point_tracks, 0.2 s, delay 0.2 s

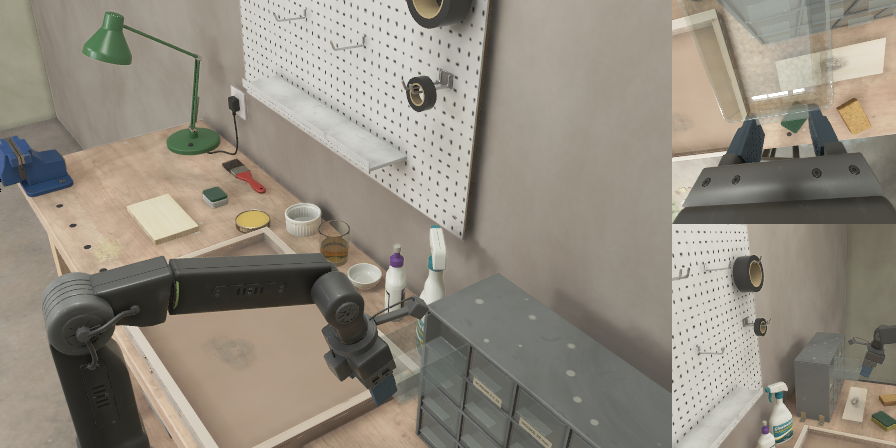R 52 230 1092, 27 70 66, 55 45 -70, 55. Camera 1046, 0 -84 -54
0: (349.6, 328.5, 1.013)
1: (355.6, 362.9, 1.119)
2: (385.3, 393.2, 1.066)

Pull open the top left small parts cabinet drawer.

0: (349.3, 328.8, 1.014)
1: (352.4, 360.3, 1.125)
2: (388.2, 396.8, 1.061)
